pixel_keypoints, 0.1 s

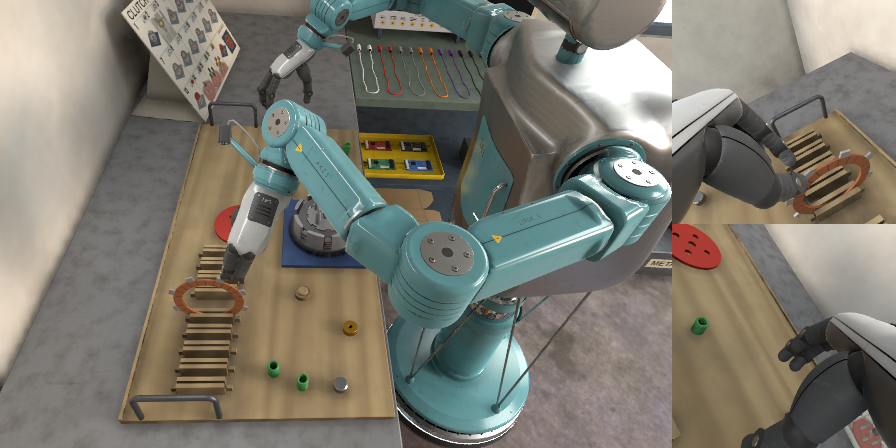R -111 -282 1069, -8 69 72, -89 28 -37, 79, tips 15 0 124, 24 94 125, 6 94 125. L -160 62 681, -46 62 63, 0 -71 70, 4, tips 15 -33 124, 16 -60 126, 7 -44 74. Base. Camera 1552, 8 -69 -72

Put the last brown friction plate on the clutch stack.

R452243500472310501431323498t500500500i500500500m500500500 L416491509390557509387579505t500500501i500500500m500500499 B500500500
